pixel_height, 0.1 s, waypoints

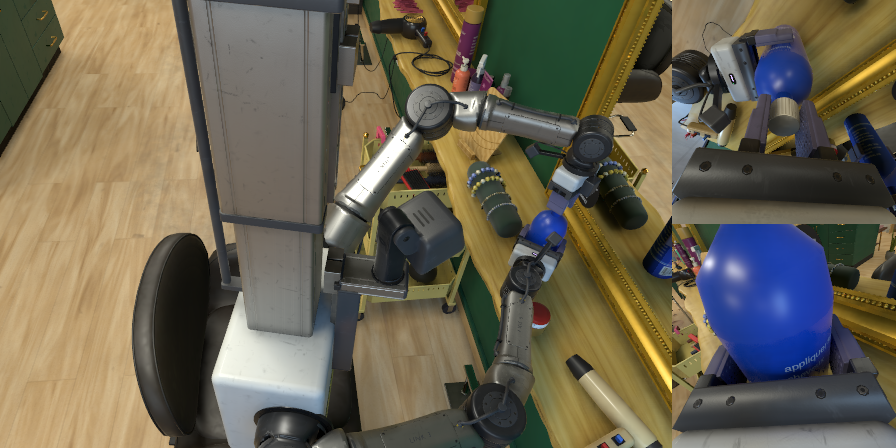R 539 870 830, 54 0 84, 84 0 -54, 76. L 537 744 825, 0 100 0, 77 1 64, 29. Base. Camera 1008, 3 71 70, 100 -5 0

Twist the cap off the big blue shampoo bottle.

R542239138500500500518 L562196280500501500471 B500500500
